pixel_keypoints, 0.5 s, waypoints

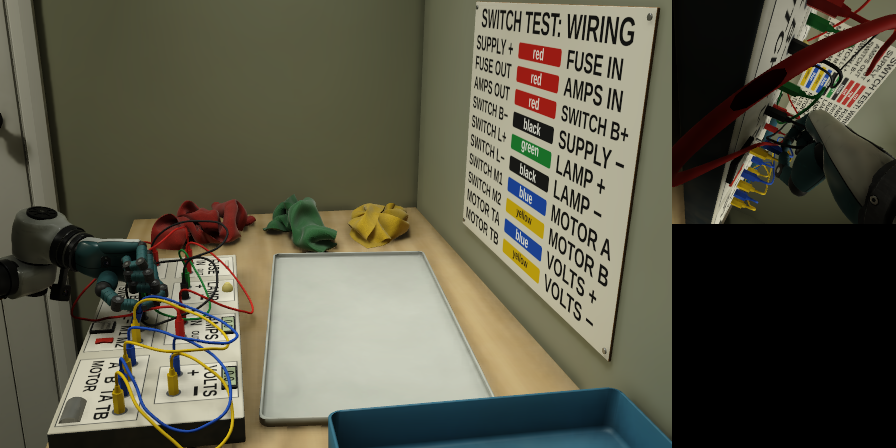R -271 118 983, 46 55 -70, 87 -15 46, 0, tips 16 37 106, 20 51 108, 6 45 63, -10 43 56, -22 42 51. Base. Camera 503, 0 -95 -31

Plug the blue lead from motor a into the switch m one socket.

R294551507309627508323623508t502512493i502489492m500500500r500500500l500500500 B500500500
